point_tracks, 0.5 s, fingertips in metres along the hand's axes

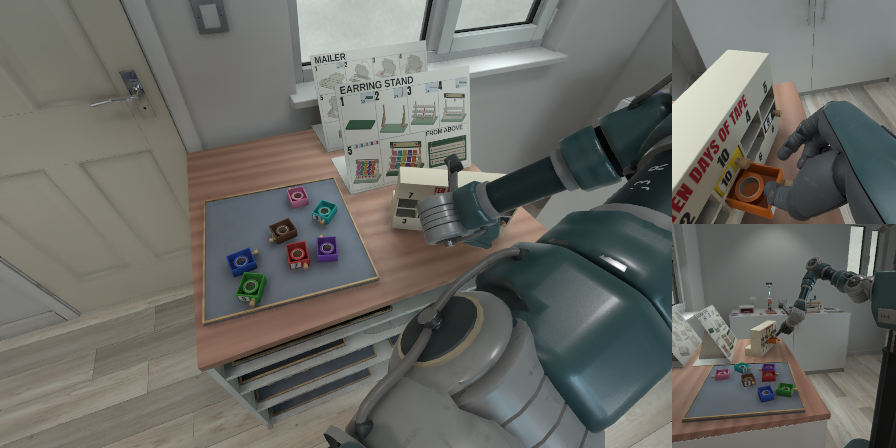R 294 -5 672, 8 4 100, 99 9 -8, 13, tips 15 27 124, 15 67 125, 7 43 74, -10 40 66, -22 39 59. Base. Head -50 48. Camera 1421, 0 -67 -74
0: (487.8, 217.7, 0.553)
1: (457.2, 220.2, 0.674)
2: (472.2, 221.5, 0.671)
3 thumb: (0.015, 0.027, 0.124)
4 index: (0.015, 0.067, 0.125)
5 middle: (0.007, 0.043, 0.074)
6 ring: (-0.010, 0.040, 0.066)
7 little: (-0.022, 0.039, 0.059)
base: (0.000, 0.000, 0.000)
head: (-0.872, 0.833)

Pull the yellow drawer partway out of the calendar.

0: (485.5, 208.0, 0.567)
1: (456.0, 212.2, 0.688)
2: (470.7, 213.4, 0.685)
3 thumb: (0.015, 0.026, 0.124)
4 index: (0.015, 0.066, 0.125)
5 middle: (0.006, 0.044, 0.073)
7 little: (-0.021, 0.040, 0.059)
